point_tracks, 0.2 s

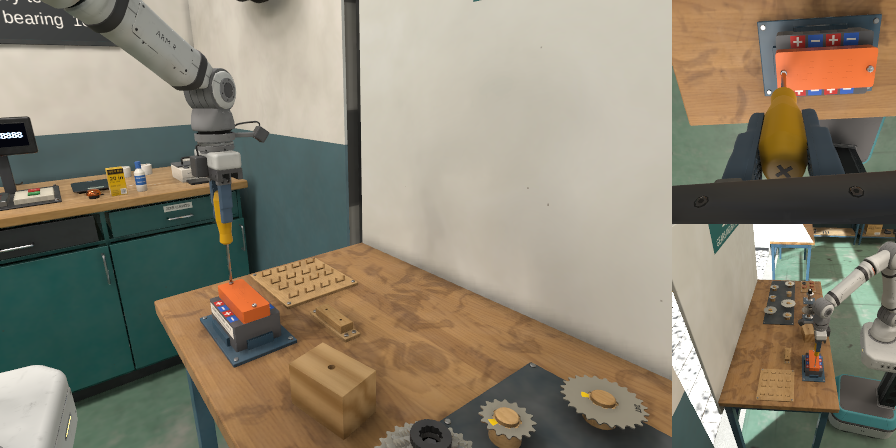R -214 -19 788, 1 95 31, 59 24 -77, 27. Camera 446, -3 -95 -31
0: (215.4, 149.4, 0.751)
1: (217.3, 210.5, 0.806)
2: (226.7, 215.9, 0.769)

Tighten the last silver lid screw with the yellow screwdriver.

0: (214.8, 150.8, 0.750)
1: (222.4, 212.8, 0.797)
2: (220.6, 215.9, 0.778)
